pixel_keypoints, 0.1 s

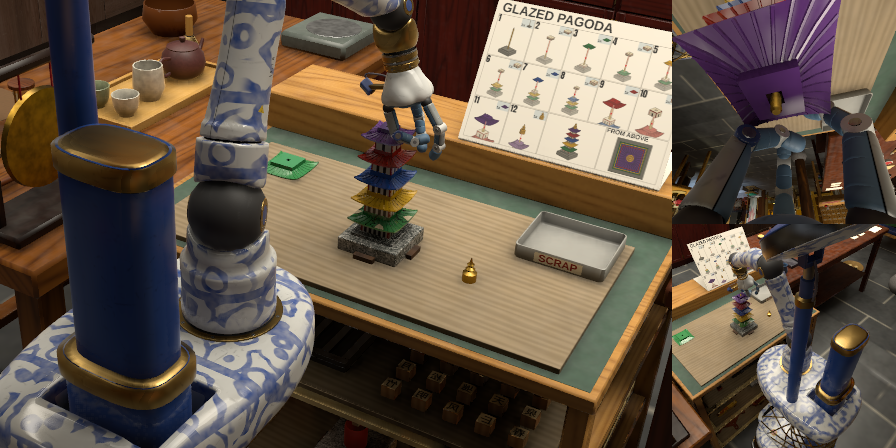R 143 -127 1738, 21 91 36, 94 -29 19, 37, tips 0 16 123, 28 16 147, -28 16 146. Base. Camera 1777, 4 -87 -50

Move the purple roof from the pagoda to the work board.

R548257504549363507583350494t500500499i500500500m500500500 B500500500
